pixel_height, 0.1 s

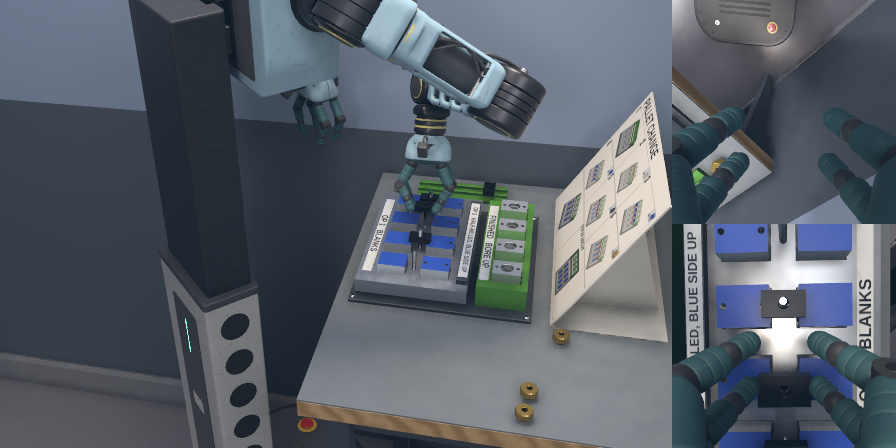R 143 857 1371, -8 93 -36, -97 1 24, 31, tips 19 -23 131, 19 24 131, -19 26 132, -19 -26 131. L -59 818 1608, 0 100 0, -59 0 81, 52, tips 19 34 131, 19 -34 131, -19 -34 131, -19 34 131. Base. Camera 922, -2 55 84, 100 3 0

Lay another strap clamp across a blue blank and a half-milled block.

R423207057504500499499t500500500i500499499m500487496r500514496 L318130104500500500499i500500500m500500500r500500500 B500500500
